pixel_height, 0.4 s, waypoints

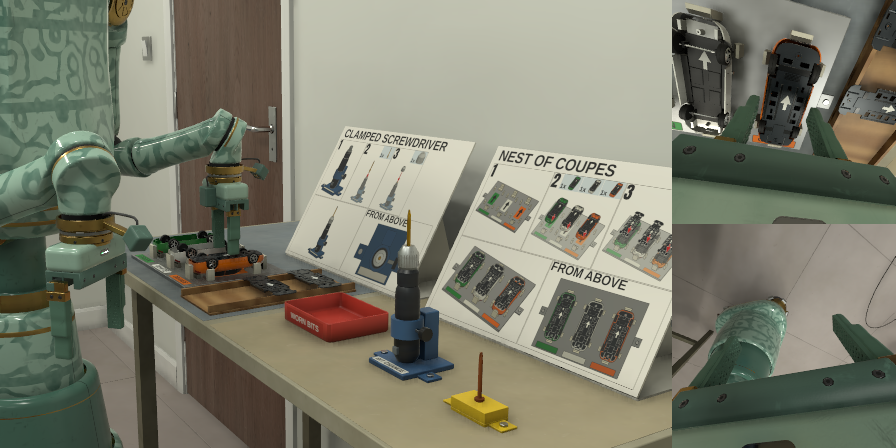R -308 340 1019, -1 100 0, -26 0 -96, 110. L -207 343 1553, 0 100 0, 51 0 -86, 58. Base. Camera 406, 0 19 98, 100 0 0

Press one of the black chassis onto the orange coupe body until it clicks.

R090332066 L225243064500500500462 B500500500
